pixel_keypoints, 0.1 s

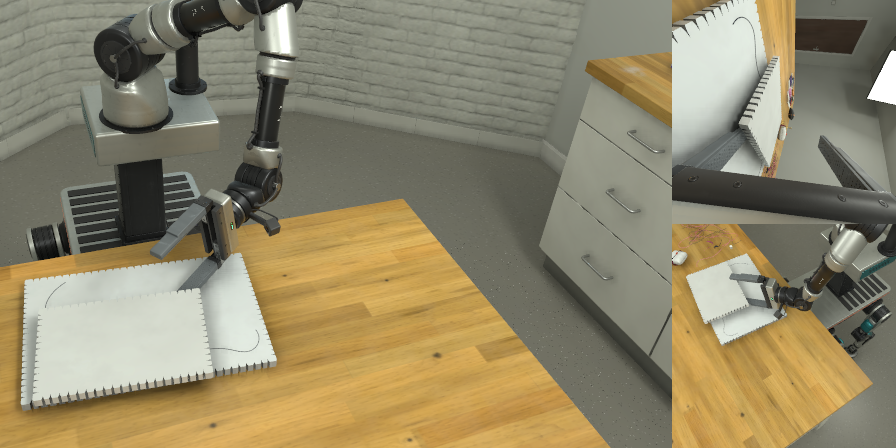R -284 91 1221, -50 63 -59, -2 -69 -72, 128. Camera 904, 9 -81 -59

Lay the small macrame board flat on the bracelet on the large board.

R389491518355595520340515521
